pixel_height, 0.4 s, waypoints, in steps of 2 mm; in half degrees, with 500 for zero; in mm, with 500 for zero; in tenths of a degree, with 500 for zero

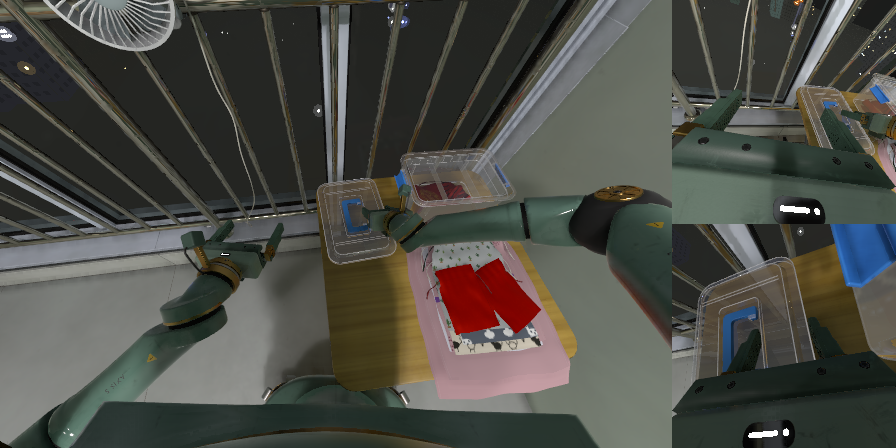R 125 581 383, -21 66 72, 98 12 18, 65. L -184 439 243, 14 36 92, 99 -9 -12, 110. Base. Camera 1091, 0 87 50, 100 0 0

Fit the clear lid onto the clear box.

R389184330500507500490 L253227326 B500500500
